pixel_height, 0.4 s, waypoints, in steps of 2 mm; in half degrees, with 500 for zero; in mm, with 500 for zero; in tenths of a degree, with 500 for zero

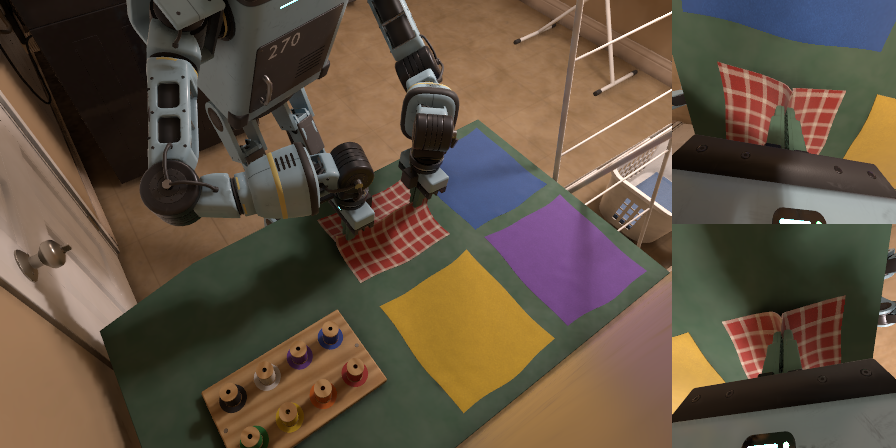R 29 794 544, 1 100 0, -52 0 86, 2. L 187 794 635, 0 100 -1, 49 -1 -87, 2. Base. Camera 1645, 0 81 58, 100 0 0

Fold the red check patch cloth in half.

R349224449500498500498 L418189449500497500499 B500500500
